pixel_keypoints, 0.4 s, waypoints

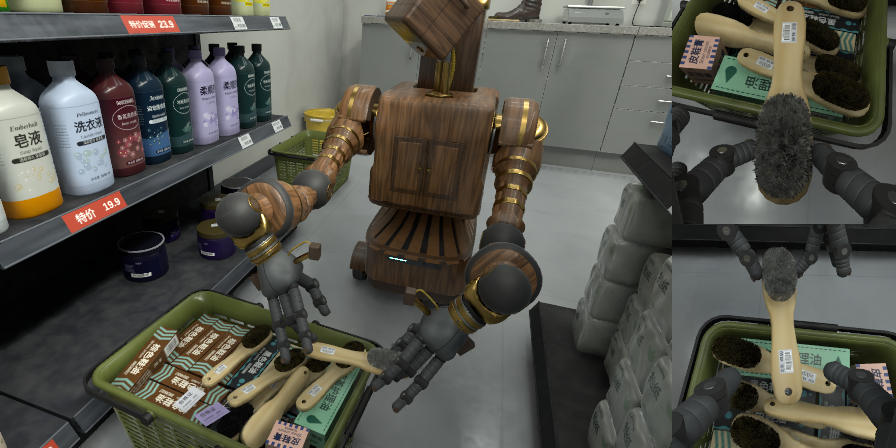R -35 174 774, 55 81 18, -25 37 -90, 64, tips 0 -43 145, 23 98 133, 0 38 147, -23 98 133. L 104 242 765, -66 61 44, 24 -38 89, 37, tips 0 29 144, 23 -77 145, 0 -26 146, -23 -84 143. Camera 880, 3 -90 -44

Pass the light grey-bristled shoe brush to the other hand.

R441564500485627492474660509t500506499i500504496m500493499r500504496 L620640488568681481566705498t500475491i500500500m500537484r500506503
